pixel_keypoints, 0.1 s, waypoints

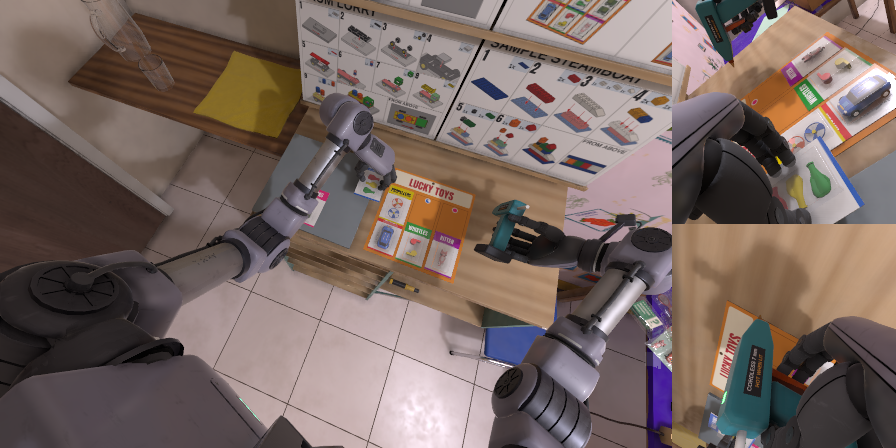R 392 -4 639, -81 -53 25, 7 33 94, 46, tips 14 27 124, 24 87 125, 5 88 126, -14 81 122, -35 81 110. L 99 -115 764, -1 37 93, -93 -34 13, 37, tips 15 -19 124, 23 -72 125, 5 -72 125, -12 -43 55, -28 -40 51. Base. Camera 744, 0 -36 -93

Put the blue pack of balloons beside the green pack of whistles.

R724540500678489506664502496t501499500i500498500m500498500r500500500l500500500 L583423473563455476578462478t502485497i499507498m500508497r500501501l500501501 B500500500
